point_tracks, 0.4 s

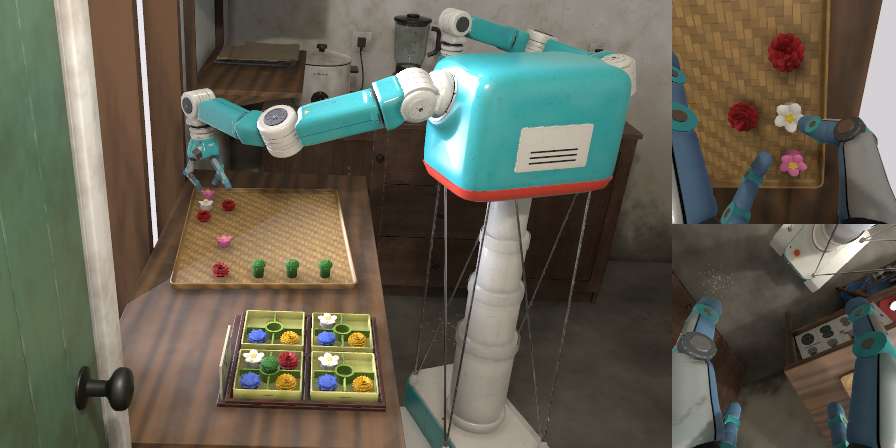R 310 -351 1967, -5 90 43, -94 10 -32, 126, tips 0 -73 123, 72 0 123, 0 72 123, -72 0 123. L -343 -109 1847, 2 92 38, -70 29 -66, 37, tips 0 26 123, 96 0 109, 0 -25 123, -93 0 111. Base. Camera 792, 5 -90 -43
0: (449.9, 56.1, 1.916)
1: (467.6, 97.7, 1.991)
2: (421.5, 99.9, 1.944)
3: (0.000, -0.073, 0.123)
4: (0.072, 0.000, 0.123)
5: (0.000, 0.072, 0.123)
6: (-0.072, 0.000, 0.123)
10: (201.5, 138.0, 1.801)
11: (196.8, 184.6, 1.828)
12: (214.4, 179.3, 1.866)
13: (0.000, 0.026, 0.123)
14: (0.096, 0.000, 0.109)
15: (0.000, -0.025, 0.123)
16: (-0.093, 0.000, 0.111)
base: (0.000, 0.000, 0.000)

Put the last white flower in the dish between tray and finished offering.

0: (450.0, 56.1, 1.915)
1: (467.6, 97.8, 1.990)
2: (421.5, 100.0, 1.943)
10: (201.5, 142.5, 1.804)
11: (195.9, 189.1, 1.830)
12: (215.2, 183.4, 1.870)
13: (0.000, 0.030, 0.123)
14: (0.097, 0.000, 0.109)
15: (0.000, -0.029, 0.123)
16: (-0.096, 0.000, 0.108)
